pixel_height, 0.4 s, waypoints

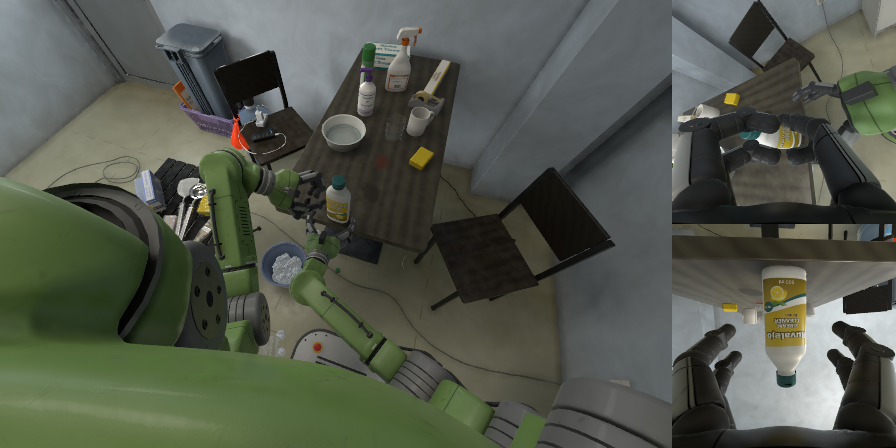R -11 704 395, 23 35 91, -97 0 24, 108, tips 18 -62 147, 18 62 147, -18 62 147, -18 -62 147. L -36 577 387, 78 62 10, -33 54 -77, 0, tips 0 0 147, 18 -11 108, -18 -11 108, -18 11 109. Camera 825, 0 88 48, 100 0 0

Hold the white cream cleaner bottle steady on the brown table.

R331225097500500500501t500500500i500500500m500500500r500500500 L321205223t500500500i500500500m500500500r500499499
